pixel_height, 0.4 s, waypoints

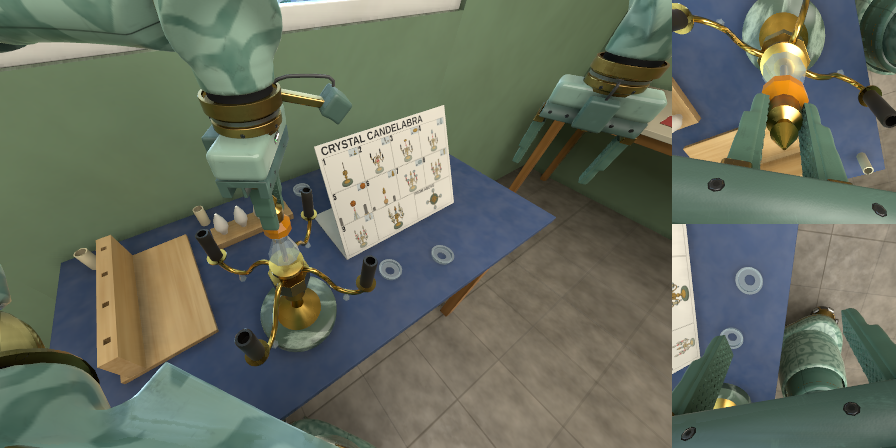R 361 240 351, 0 100 0, 79 0 -61, 87. L -84 232 231, 0 100 0, -3 0 -100, 25. Base. Head 21 48. Camera 561, 0 74 67, 100 0 0

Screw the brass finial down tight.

R552163321 L273211328500602500475 B500500500
